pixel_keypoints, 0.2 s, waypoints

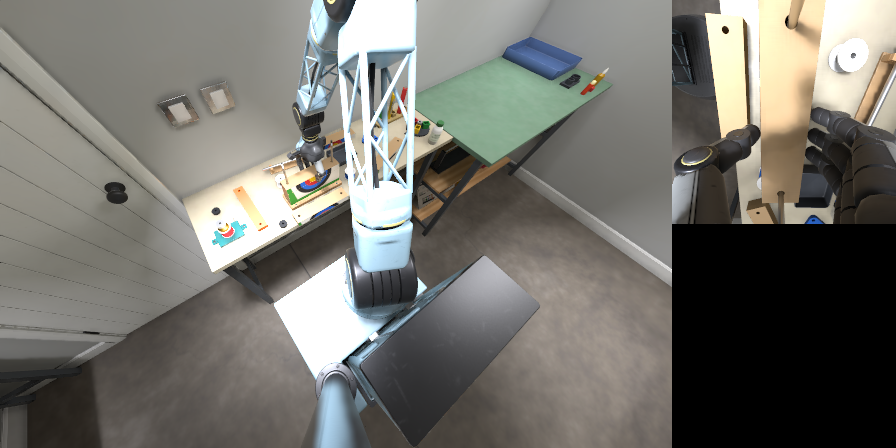R -100 -231 974, -4 47 88, -57 -74 37, 64, tips 0 -44 175, 30 43 178, 0 43 178, -30 43 178. Base. Camera 864, 0 -49 -87

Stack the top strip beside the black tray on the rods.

R474388500482431498470409502t500495500i500503500m500504500r500504500 B500500500
